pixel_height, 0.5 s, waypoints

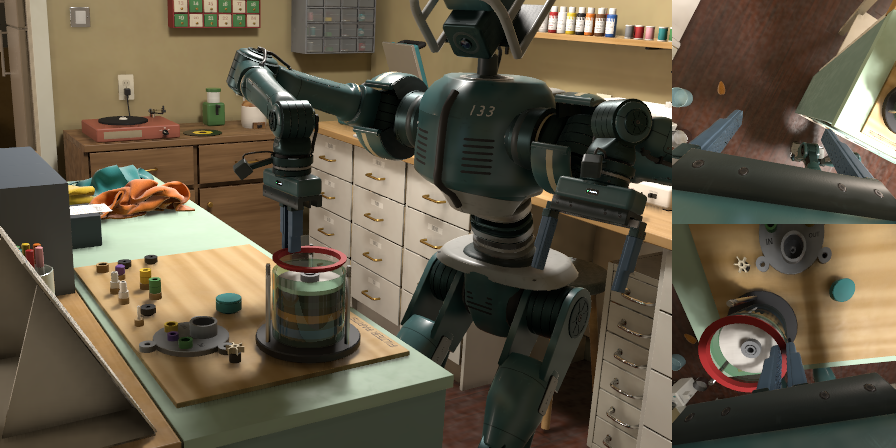R -65 407 1319, 0 100 0, -58 0 81, 9. L 335 354 1051, -25 94 -24, -69 0 72, 110. Base. Camera 575, 1 27 96, 100 -2 0

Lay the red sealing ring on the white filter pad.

R290254148500500499497 L577271220
